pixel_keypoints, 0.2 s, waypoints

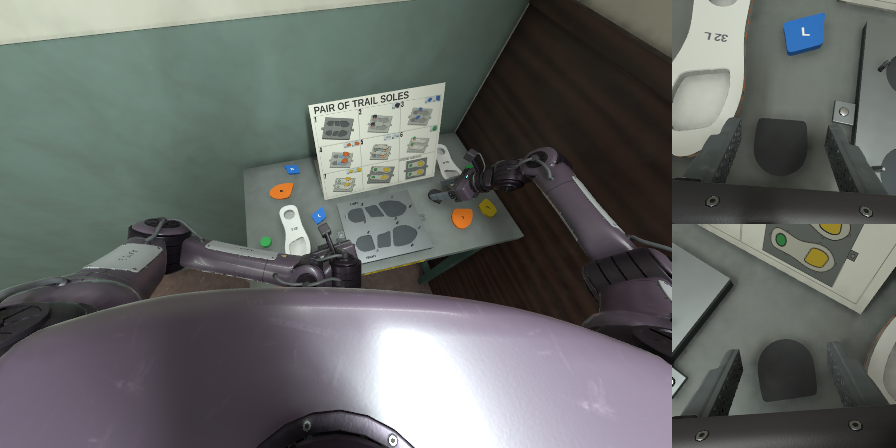R 356 -118 769, -46 4 89, 62 -70 35, 67. L -27 66 664, -22 -18 96, 94 -31 16, 66. Base. Camera 1534, 0 -45 -89

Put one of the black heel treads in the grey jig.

R634441520594463518606439517 L499552500 B500500500
